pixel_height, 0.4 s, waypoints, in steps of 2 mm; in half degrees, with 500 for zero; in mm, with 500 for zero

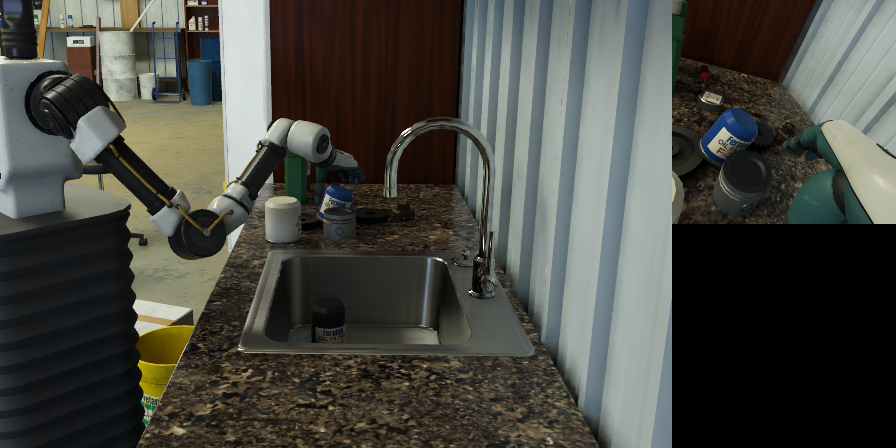R -5 434 1742, 0 93 38, 60 -30 74, 96, tips 15 -12 123, 21 101 126, 4 106 125, -13 107 122, -28 105 102. Camera 1485, 0 29 96, 100 0 0

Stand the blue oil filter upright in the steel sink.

R338174527470539524500t500500500i500503499m500500500r500500500l500500500
